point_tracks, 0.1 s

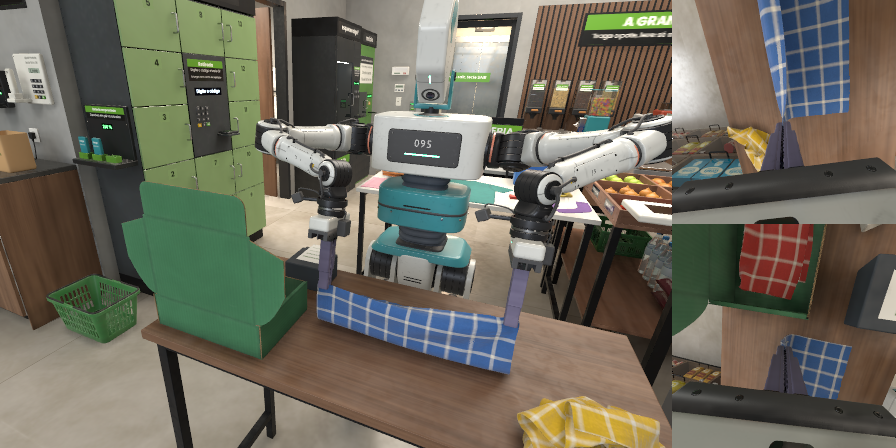R -27 139 861, -9 97 21, 39 -15 91, 2. L 343 186 709, -9 97 21, 39 -16 91, 2. Base. Camera 558, 2 -93 -36
0: (328.4, 232.7, 0.836)
1: (321.8, 283.1, 0.850)
2: (325.7, 280.3, 0.871)
10: (522.0, 259.5, 0.684)
11: (509.7, 315.8, 0.719)
12: (510.3, 320.3, 0.699)
base: (0.000, 0.000, 0.000)

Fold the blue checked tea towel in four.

0: (332.0, 232.0, 0.854)
1: (324.4, 281.7, 0.864)
2: (327.8, 279.6, 0.882)
10: (520.2, 257.7, 0.704)
11: (508.7, 314.0, 0.733)
12: (509.3, 318.0, 0.712)
